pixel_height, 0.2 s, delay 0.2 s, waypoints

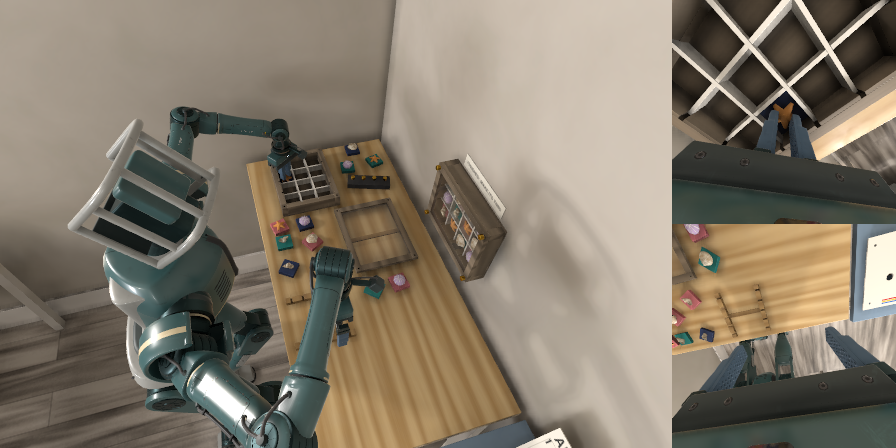R -2 859 422, 0 100 0, 28 0 -96, 110. L -187 1137 1138, 1 100 0, -63 0 -78, 17. Base. Camera 1180, 0 78 62, 100 0 0

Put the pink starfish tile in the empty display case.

L283175083501500500506 B500500500
